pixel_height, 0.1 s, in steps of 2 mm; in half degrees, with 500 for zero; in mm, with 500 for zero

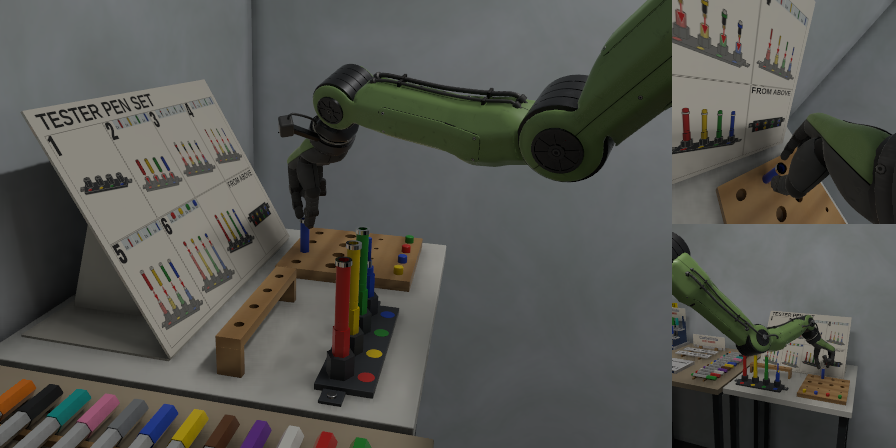R -41 281 896, -1 100 2, -38 -2 92, 15, tips 15 26 124, 15 68 125, 6 44 75, -10 40 66. Camera 1208, 1 31 95, 100 -3 0

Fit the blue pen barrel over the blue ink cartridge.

R304221458500499500501t500500500i500500500m500500500r500500500
